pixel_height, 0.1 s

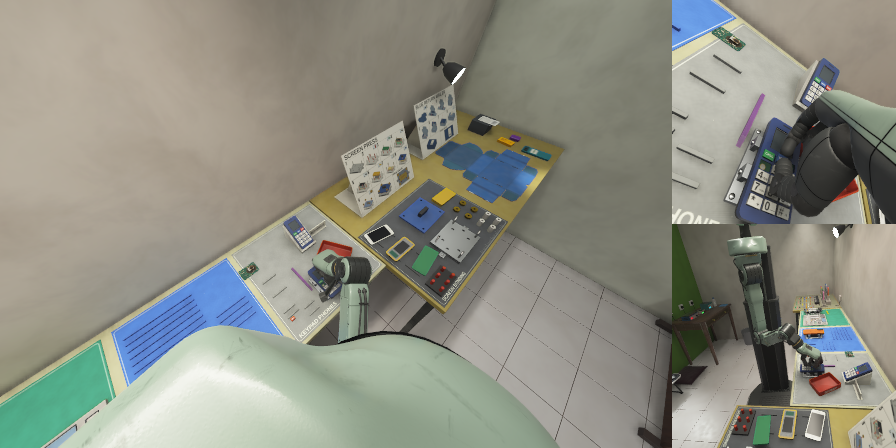R -40 763 355, 0 100 0, -60 0 80, 0, tips 22 43 129, 25 68 131, 8 55 76, -14 51 67. Base. Head 40 52. Camera 805, 0 78 62, 100 0 0

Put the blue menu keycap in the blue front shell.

R324277040t501505498i501495497m500499501r500500500 B500500500
